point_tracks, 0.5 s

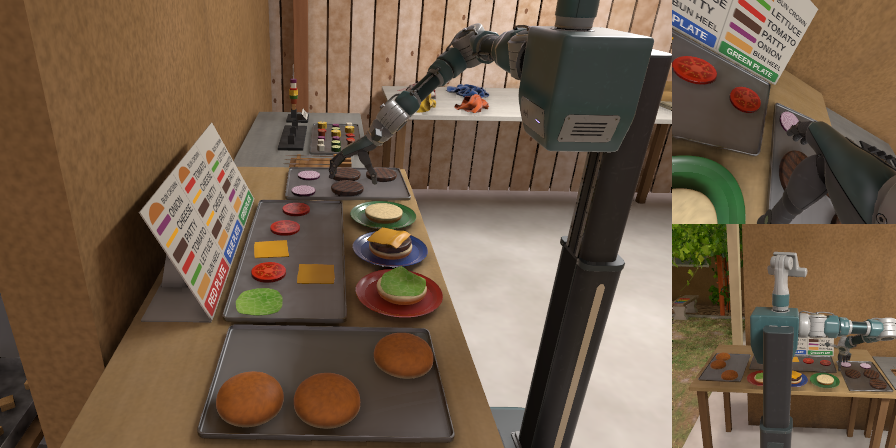R 50 -135 1574, -3 90 44, -95 -16 28, 96, tips 15 -20 119, 21 113 120, 4 113 122, -13 114 117, -28 111 98. Base. Camera 639, 2 -90 -43
0: (353.5, 138.9, 1.521)
1: (370.6, 180.5, 1.557)
2: (333.5, 175.0, 1.590)
3: (0.015, -0.020, 0.119)
4: (0.021, 0.113, 0.120)
5: (0.004, 0.113, 0.122)
6: (-0.013, 0.114, 0.117)
7: (-0.028, 0.111, 0.098)
base: (0.000, 0.000, 0.000)

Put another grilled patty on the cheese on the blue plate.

0: (348.9, 132.6, 1.604)
1: (364.8, 172.4, 1.641)
2: (329.8, 167.1, 1.673)
